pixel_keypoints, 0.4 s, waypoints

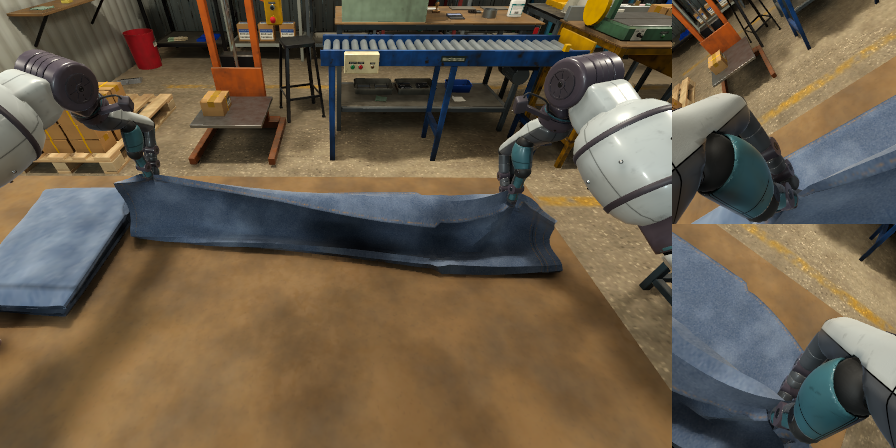R 393 -66 722, 0 95 30, -1 -30 95, 0, tips 23 52 153, 25 71 155, 5 61 154. L -442 -131 767, 1 80 60, 0 60 -80, 0, tips 21 -46 154, 30 -60 154, 11 -60 154. Base. Head 0 43. Camera 591, 0 -73 -68

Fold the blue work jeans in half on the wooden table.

R668378584666456556662455555t503534483i503476490m502490494 L311345578324418569328414568t506460481i499524488m497512493
